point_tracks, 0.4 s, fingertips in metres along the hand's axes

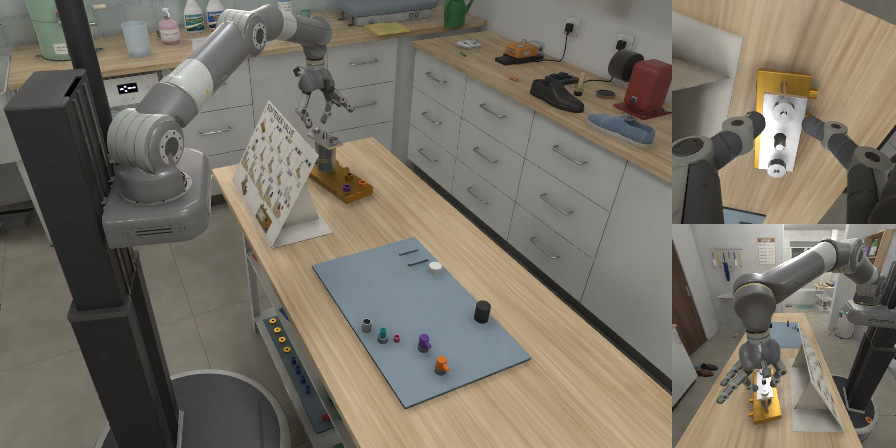R -65 -346 1816, 0 82 57, 76 -37 53, 37, tips 0 -32 176, 30 125 157, 0 29 178, -30 124 157. Base. Camera 936, 0 -82 -57
0: (314.7, 83.1, 1.748)
1: (308.6, 120.6, 1.801)
2: (322.2, 116.0, 1.831)
3 thumb: (0.000, -0.032, 0.176)
4 index: (0.030, 0.125, 0.157)
5 middle: (0.000, 0.029, 0.178)
6 ring: (-0.030, 0.124, 0.157)
base: (0.000, 0.000, 0.000)

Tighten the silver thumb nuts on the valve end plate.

0: (314.7, 86.9, 1.755)
1: (309.1, 124.3, 1.807)
2: (321.8, 119.2, 1.840)
3 thumb: (0.000, -0.031, 0.176)
4 index: (0.030, 0.124, 0.157)
6 ring: (-0.030, 0.125, 0.157)
base: (0.000, 0.000, 0.001)
